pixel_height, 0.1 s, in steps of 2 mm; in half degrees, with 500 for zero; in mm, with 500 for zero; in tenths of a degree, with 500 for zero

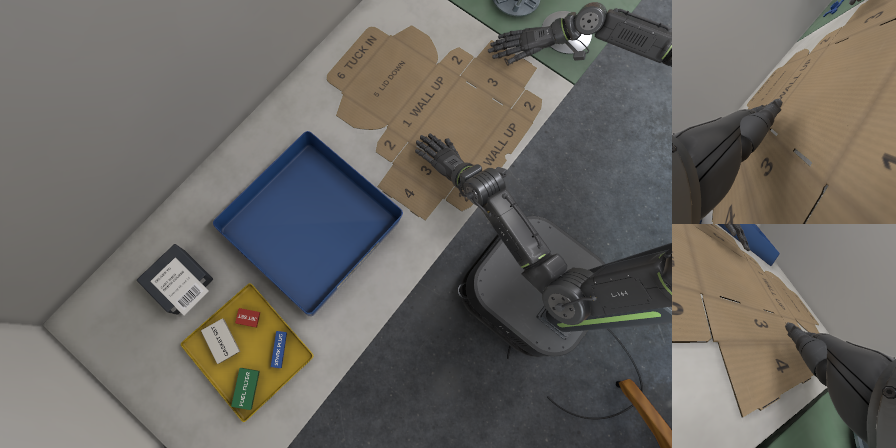R 519 1141 791, -17 98 0, -98 -17 0, 24, tips 47 87 63, 22 118 84, 3 129 86, -15 122 82, -34 103 71. L 285 1140 470, -9 98 15, 51 17 -84, 25, tips 46 -87 63, 23 -121 81, 3 -129 85, -15 -122 82, -33 -103 72. Base. Camera 1986, 1 96 26, 100 -1 0

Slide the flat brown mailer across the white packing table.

R512066406500500500499t500499501i500502497m501500500r500499500l500500500 L438170406500500500500i500500500r500500500l500500500 B500500500
